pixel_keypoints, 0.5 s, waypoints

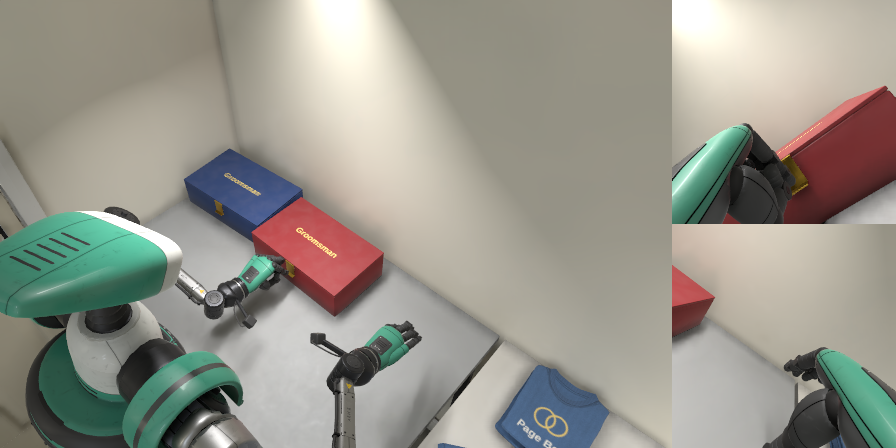R 122 286 1187, 26 44 86, 63 -75 19, 96, tips 15 -12 123, 21 104 125, 4 106 125, -12 107 122, -28 105 102. L -141 132 1430, 54 6 84, -46 86 23, 0, tips 21 -44 80, 17 -46 124, 6 -43 74, -10 -40 66, -22 -39 60. Base. Camera 1205, -1 -69 -73

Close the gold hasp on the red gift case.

R543665500t500500500i500501499m500500500r500500500l500500500 L411571487439576488442567488t500500500i500499500m500500500r500500500l500500500 B500500500
